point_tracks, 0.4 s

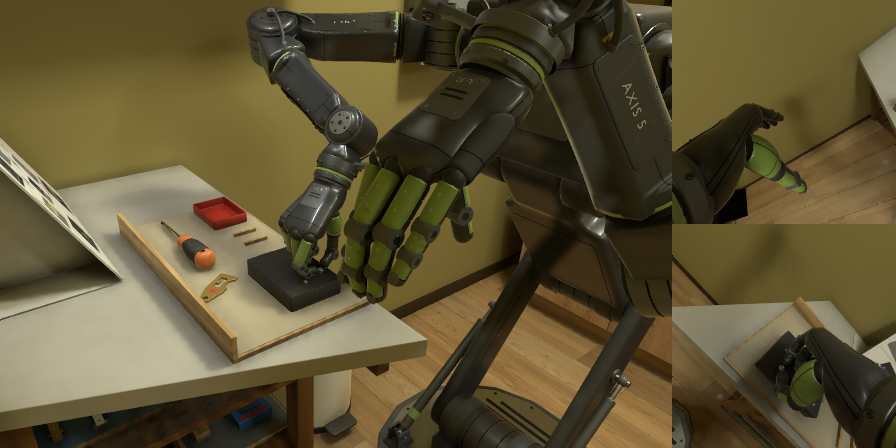R -29 75 834, -1 90 44, -60 35 -72, 5, tips 18 32 106, 18 59 108, 6 45 64, -10 42 57, -22 42 52. L 59 20 424, -2 90 44, 80 -25 55, 96, tips 15 12 123, 21 -106 124, 4 -106 125, -13 -107 122, -28 -104 102. Base. Camera 470, 2 -90 -44
0: (315.4, 200.3, 0.781)
1: (320.9, 268.7, 0.843)
2: (310.6, 275.4, 0.825)
3: (0.018, 0.032, 0.106)
4: (0.018, 0.059, 0.108)
5: (0.006, 0.045, 0.064)
6: (-0.010, 0.042, 0.057)
7: (-0.022, 0.042, 0.052)
10: (425.5, 93.8, 0.371)
11: (461.3, 228.7, 0.456)
12: (353.3, 270.6, 0.393)
13: (0.015, 0.012, 0.123)
14: (0.021, -0.106, 0.124)
15: (0.004, -0.106, 0.125)
16: (-0.013, -0.107, 0.122)
17: (-0.028, -0.104, 0.102)
base: (0.000, 0.000, 0.000)

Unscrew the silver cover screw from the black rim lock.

0: (317.7, 200.6, 0.782)
1: (325.9, 271.4, 0.838)
2: (310.0, 272.5, 0.834)
3: (0.018, 0.033, 0.106)
4: (0.018, 0.060, 0.108)
5: (0.006, 0.043, 0.073)
6: (-0.010, 0.040, 0.064)
7: (-0.021, 0.038, 0.057)
10: (426.3, 95.3, 0.370)
11: (462.0, 230.1, 0.455)
12: (353.9, 272.4, 0.392)
